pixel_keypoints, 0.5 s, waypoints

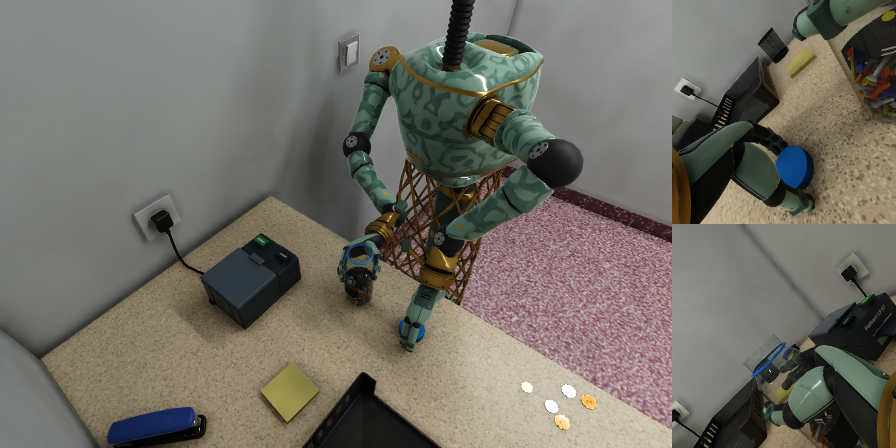R 50 103 737, 8 71 -70, -100 7 -4, 37, tips 13 17 103, 18 76 107, 4 57 105. L 155 211 763, 2 70 71, 46 -64 62, 64, tips 12 -1 105, 17 -77 106, 3 -77 105. Camera 1615, -2 -71 -71

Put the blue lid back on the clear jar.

R518512501535576501514579502t502533490i499486501m500490497 L583604500581633496569677504t500494500i500503500m501505500
